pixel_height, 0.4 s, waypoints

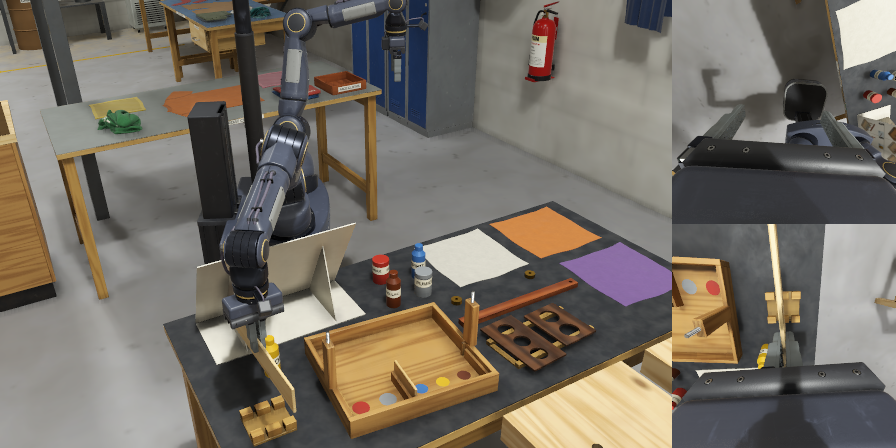R -195 835 1038, 0 100 -1, -88 -1 -48, 5. L 169 578 2074, 0 100 0, 0 0 -100, 110. Base. Camera 1060, -2 48 88, 100 4 0

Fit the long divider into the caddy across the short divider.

R305309273501448500495 L395071482500500500500 B500500500
